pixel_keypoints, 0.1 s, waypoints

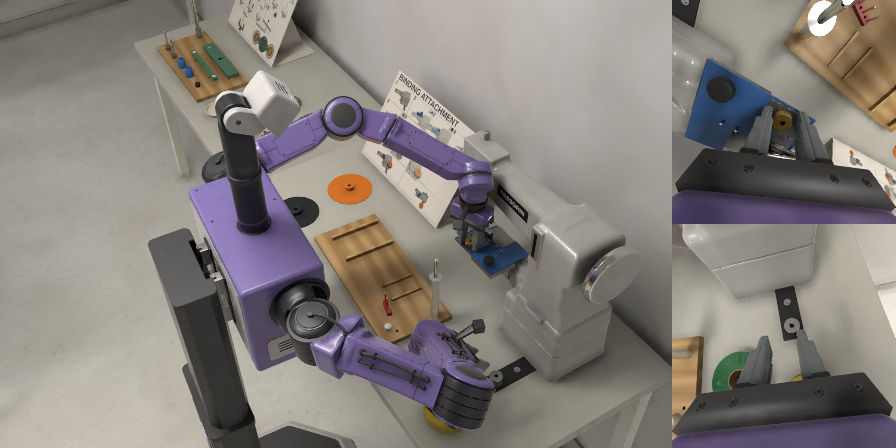R 327 314 1809, 62 31 72, 46 60 -65, 34. L 334 41 1950, 6 71 70, -77 -41 49, 32. Base. Camera 1627, -6 -71 -70

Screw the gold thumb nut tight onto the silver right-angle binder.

R613685500632688500646713500 L635471499623528490642519509 B500500501
